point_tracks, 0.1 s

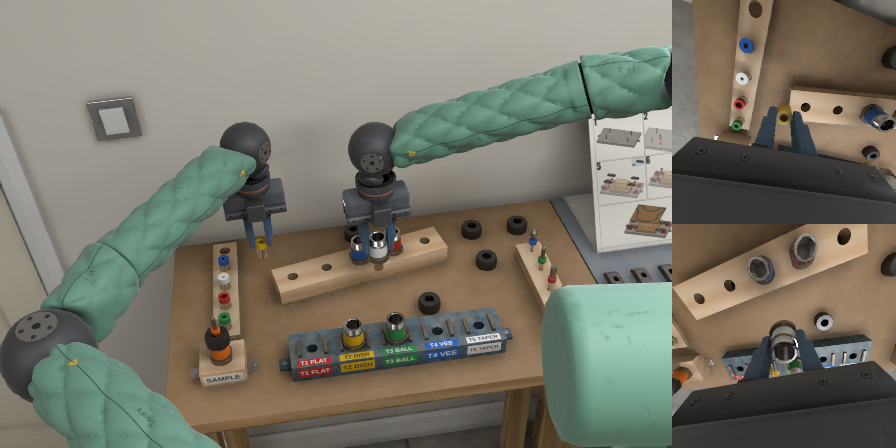R 76 37 1368, 6 77 64, 98 -17 12, 34. L -143 29 1423, 6 77 63, 98 -16 10, 20. Base. Camera 1041, -7 -77 -63
0: (375.1, 190.7, 1.291)
1: (362.3, 246.0, 1.364)
2: (391.0, 240.8, 1.371)
10: (251.1, 187.7, 1.347)
11: (269.9, 236.8, 1.425)
12: (248.8, 240.3, 1.421)
base: (0.000, 0.000, 0.000)

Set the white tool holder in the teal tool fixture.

0: (403.0, 200.3, 1.269)
1: (398.0, 254.7, 1.343)
2: (409.2, 252.8, 1.345)
10: (269.0, 197.6, 1.312)
11: (282.5, 248.4, 1.388)
12: (271.8, 250.2, 1.386)
